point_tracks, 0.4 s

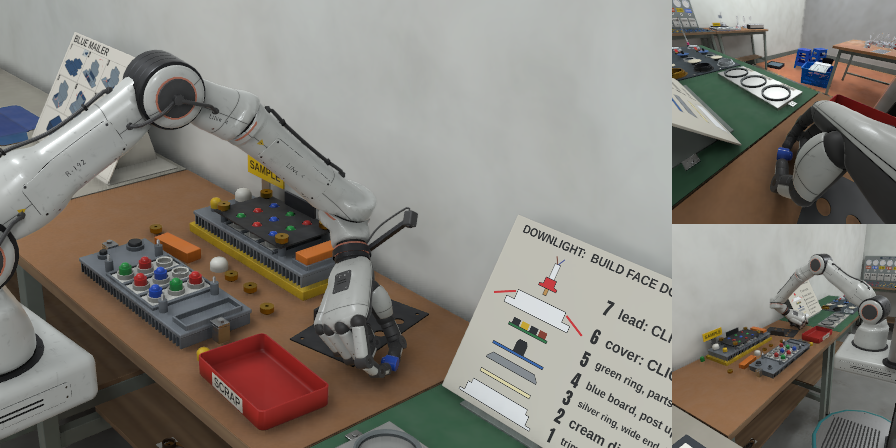R 91 240 1659, 45 88 14, -45 36 -82, 7, tips 24 45 154, 25 85 156, 9 62 92, -14 58 82, -30 58 74. Base. Camera 909, 1 -91 -41
0: (357.8, 305.7, 1.642)
1: (393.6, 365.5, 1.670)
2: (387.0, 373.3, 1.648)
3: (0.024, 0.045, 0.154)
4: (0.025, 0.085, 0.156)
5: (0.009, 0.062, 0.092)
6: (-0.014, 0.058, 0.082)
7: (-0.030, 0.058, 0.074)
base: (0.000, 0.000, 0.000)

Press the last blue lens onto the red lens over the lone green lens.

0: (363.6, 304.1, 1.622)
1: (389.9, 364.2, 1.666)
2: (387.4, 370.6, 1.648)
3: (0.025, 0.052, 0.151)
4: (0.026, 0.078, 0.153)
5: (0.009, 0.063, 0.089)
6: (-0.014, 0.060, 0.080)
7: (-0.030, 0.059, 0.073)
